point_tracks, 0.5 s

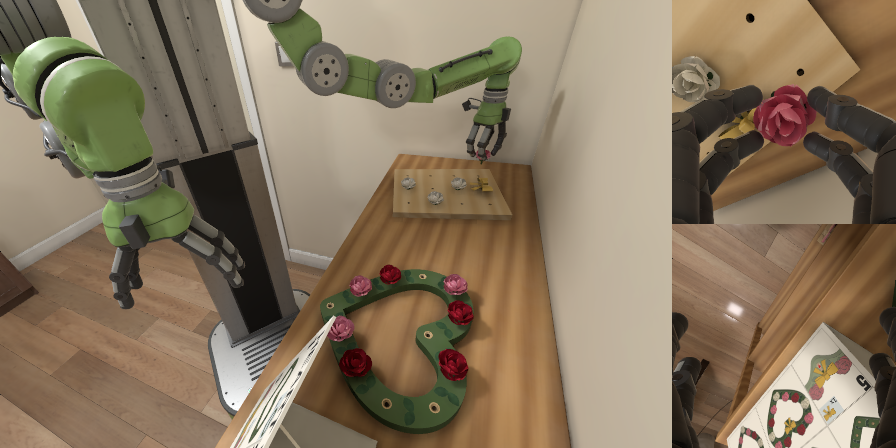R -216 80 439, 9 81 58, 98 -18 10, 126, tips 18 -74 147, 18 74 147, -18 74 147, -18 -74 147. L 443 -216 923, 9 80 59, 81 -40 42, 30, tips 19 23 146, 18 -23 146, -18 -23 146, -18 23 146. Base. Camera 512, -8 -81 -58
0: (146.1, 209.2, 0.368)
1: (130.0, 289.5, 0.431)
2: (235.3, 269.6, 0.446)
3: (0.018, -0.074, 0.147)
4: (0.018, 0.074, 0.147)
5: (-0.018, 0.074, 0.147)
6: (-0.018, -0.074, 0.147)
10: (490.9, 110.2, 0.852)
11: (487.6, 148.5, 0.933)
12: (477.5, 153.5, 0.912)
13: (0.019, 0.023, 0.146)
14: (0.018, -0.023, 0.146)
15: (-0.018, -0.023, 0.146)
16: (-0.018, 0.023, 0.146)
base: (0.000, 0.000, 0.000)

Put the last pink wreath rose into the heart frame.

0: (145.9, 209.5, 0.368)
1: (129.9, 289.8, 0.431)
2: (235.3, 269.8, 0.446)
10: (488.6, 123.7, 0.758)
11: (483.8, 166.5, 0.833)
12: (474.9, 169.5, 0.824)
13: (0.019, 0.016, 0.144)
14: (0.018, -0.012, 0.143)
15: (-0.018, -0.013, 0.143)
16: (-0.018, 0.012, 0.143)
